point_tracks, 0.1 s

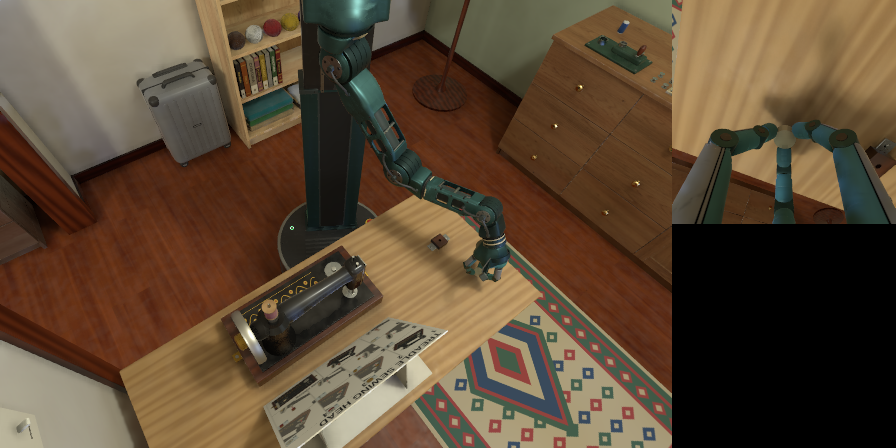R 442 146 1201, -1 56 83, -53 -70 48, 21, tips 0 -18 152, 17 10 151, -17 10 152. Base. Camera 1113, 3 -55 -84
0: (491.5, 250.5, 1.102)
1: (483.0, 275.3, 1.192)
2: (473.7, 265.2, 1.211)
3: (0.000, -0.018, 0.152)
4: (0.017, 0.010, 0.151)
5: (-0.017, 0.010, 0.152)
base: (0.000, 0.000, 0.000)

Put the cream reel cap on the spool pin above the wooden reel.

0: (482.5, 250.0, 1.074)
1: (475.6, 275.6, 1.161)
2: (469.9, 269.0, 1.176)
3: (0.000, -0.010, 0.148)
4: (0.009, 0.005, 0.147)
5: (-0.007, 0.004, 0.147)
